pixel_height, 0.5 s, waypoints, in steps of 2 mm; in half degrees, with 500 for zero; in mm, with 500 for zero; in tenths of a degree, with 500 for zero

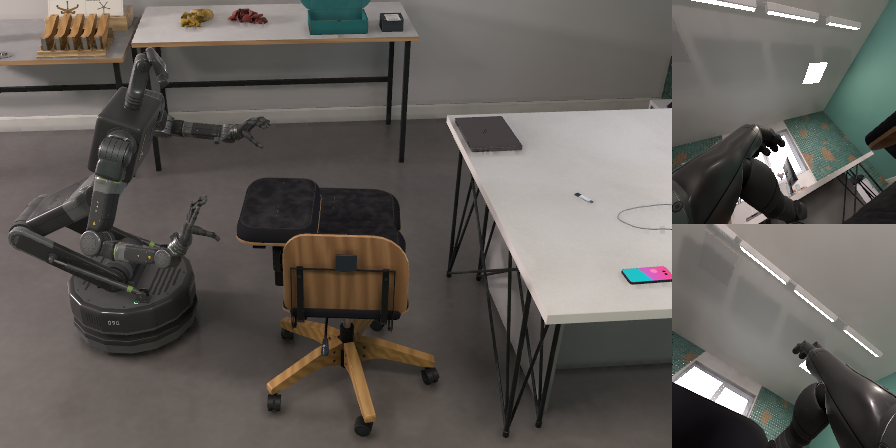R -400 1386 2265, 97 -19 13, -19 -98 -3, 96, tips 15 -36 106, 21 129 107, 4 131 108, -12 131 104, -31 125 83. L -300 1425 2987, 77 24 -59, -19 97 14, 84, tips 15 3 124, 21 -96 125, 4 -97 125, -13 -97 122, -28 -97 106. Base. Camera 2197, 0 53 85, 100 -1 0

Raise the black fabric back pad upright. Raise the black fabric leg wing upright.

R215226387500500499500t500500500i500500500m500500500r500500500l500500500 L261143368500500499499t500500500i500500500m500500500r500500500l500500500 B500500500
